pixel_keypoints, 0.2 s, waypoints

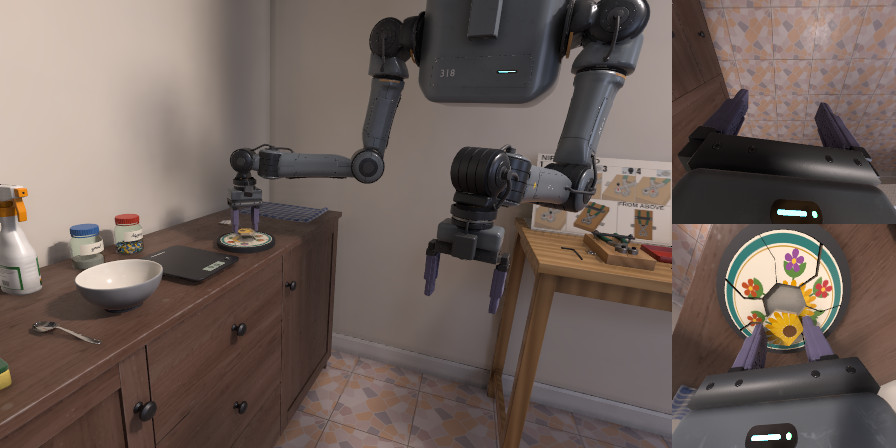R -282 12 1137, -5 96 27, -85 9 -51, 51. L 210 119 616, -5 96 26, 86 18 -48, 94. Base. Camera 1171, 5 -96 -26

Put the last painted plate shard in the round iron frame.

R409450484419506481400510486 L633502500659618500590591500 B500500500
